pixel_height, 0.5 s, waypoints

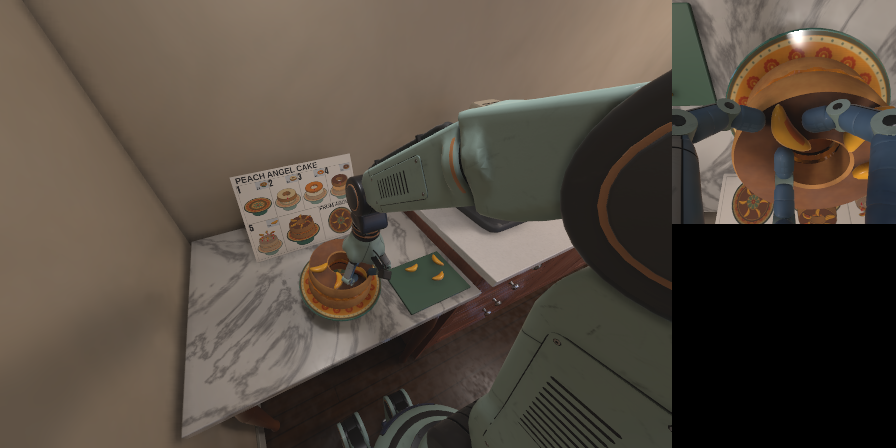R 62 492 331, 0 100 0, -99 0 14, 34, tips 0 -25 133, 22 12 133, -22 13 132. Base. Camera 650, 0 69 72, 100 0 0

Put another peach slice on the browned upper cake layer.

R364267180500506500512t500495500i505503500m495502500 B500500500
